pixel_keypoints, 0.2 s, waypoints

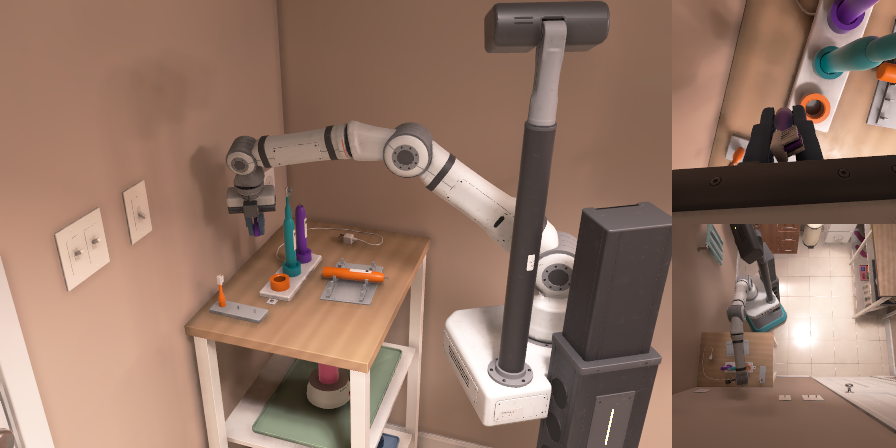R -197 13 1601, 4 75 66, 100 -6 0, 15. Base. Camera 884, -2 -90 -44

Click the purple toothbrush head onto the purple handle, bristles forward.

R420424518424480518432481516 B500500500
